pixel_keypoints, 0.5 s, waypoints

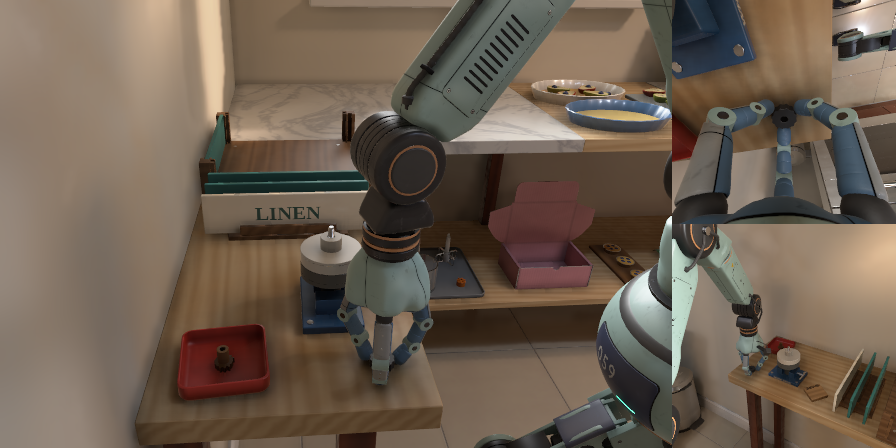R 54 157 646, -2 88 47, 79 30 -54, 30, tips 0 -22 146, 19 11 147, -22 12 146. Base. Camera 456, 1 -88 -47

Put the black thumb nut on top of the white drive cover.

R551570500534689492554705509t500514495i483489492m516490493 B500500500
